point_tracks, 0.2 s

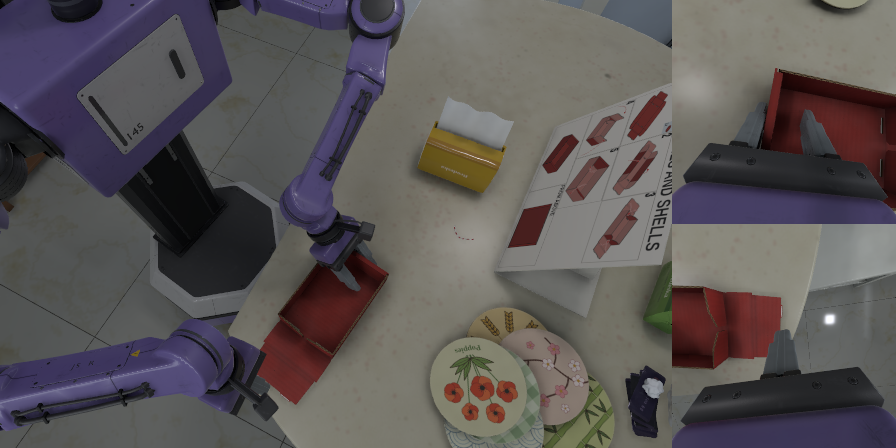R -128 271 692, 25 50 83, -40 83 -38, 0. L 49 98 829, 48 66 57, -57 73 -36, 49. Base. Camera 814, 1 -42 -91
0: (224.5, 370.7, 0.593)
1: (260.9, 379.4, 0.696)
2: (255.2, 391.2, 0.688)
10: (330.3, 233.0, 0.761)
11: (350.0, 285.5, 0.817)
12: (369.1, 258.5, 0.842)
base: (0.000, 0.000, 0.000)

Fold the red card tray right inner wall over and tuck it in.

0: (222.7, 374.2, 0.591)
1: (258.9, 384.4, 0.694)
2: (252.2, 395.7, 0.686)
10: (329.9, 235.6, 0.768)
11: (348.8, 286.7, 0.827)
12: (368.0, 259.7, 0.852)
